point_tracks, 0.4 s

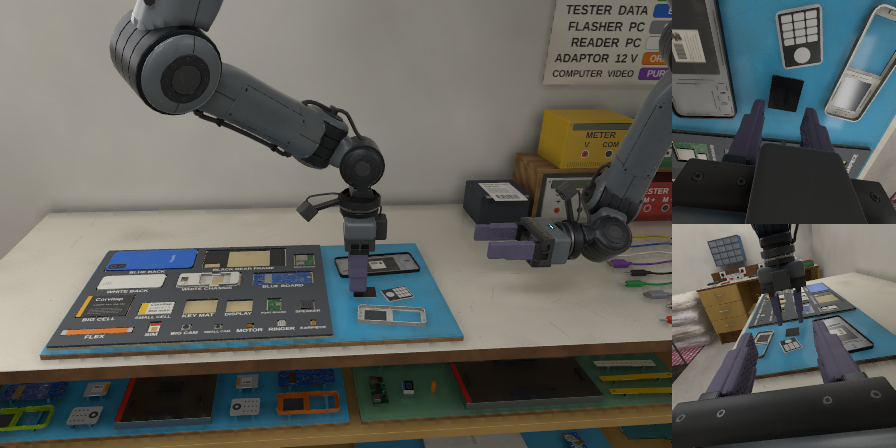R 261 29 911, -100 1 -9, -9 -40 91, 59. L 37 92 921, -1 91 41, 2 41 -91, 40. Base. Camera 499, 1 -91 -40
0: (554.4, 239.0, 0.922)
1: (495.7, 250.5, 0.875)
2: (479.6, 230.5, 0.947)
10: (358.0, 212.3, 0.872)
11: (357.1, 285.0, 0.893)
12: (355.2, 267.7, 0.948)
base: (0.000, 0.000, 0.000)

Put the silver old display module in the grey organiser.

10: (356.7, 219.8, 0.879)
11: (355.8, 291.8, 0.900)
12: (354.0, 274.2, 0.955)
